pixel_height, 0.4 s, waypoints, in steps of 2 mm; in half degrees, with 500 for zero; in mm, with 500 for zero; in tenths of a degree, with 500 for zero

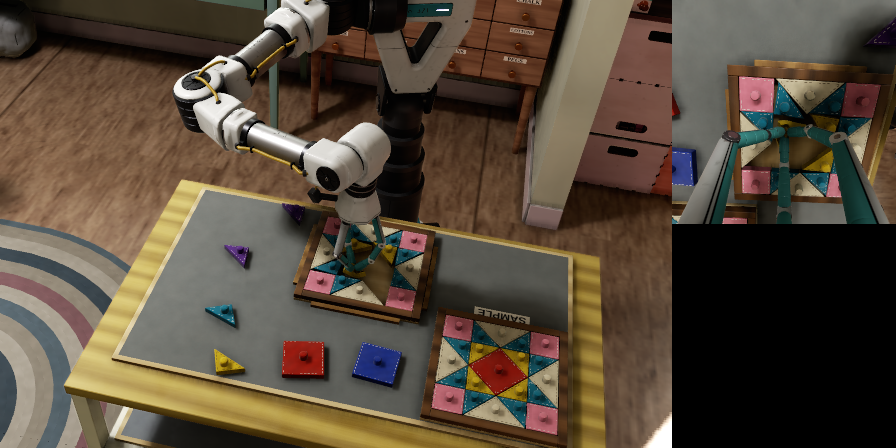R 86 1128 1065, 0 100 0, 63 0 77, 4, tips 0 -5 200, 7 8 200, -8 5 200. Base. Camera 1992, 3 69 72, 100 -5 0

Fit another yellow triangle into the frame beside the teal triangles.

R347266430500500500508t500517493i483485492m519488491 B500500500
